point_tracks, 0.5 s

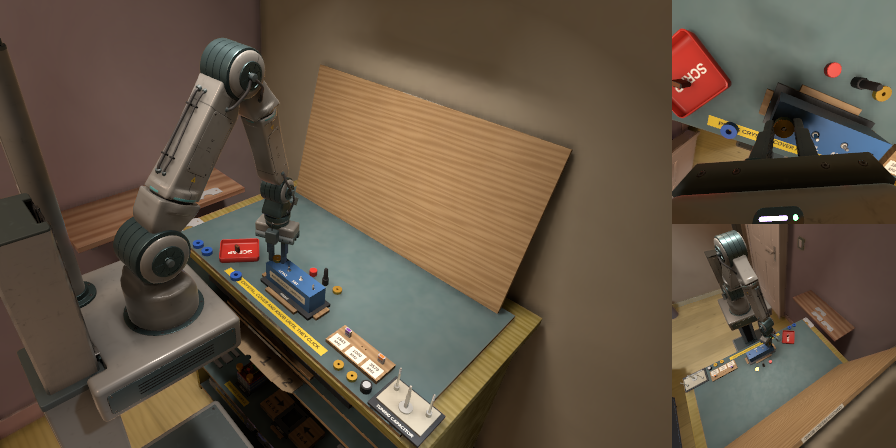R -165 94 1257, -7 83 56, 95 23 -22, 26. Base. Camera 1700, 7 -83 -56
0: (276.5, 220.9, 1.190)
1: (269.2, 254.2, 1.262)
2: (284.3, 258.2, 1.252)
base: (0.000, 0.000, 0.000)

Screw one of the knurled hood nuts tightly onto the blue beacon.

0: (276.2, 220.9, 1.190)
1: (276.7, 254.0, 1.265)
2: (276.6, 258.4, 1.249)
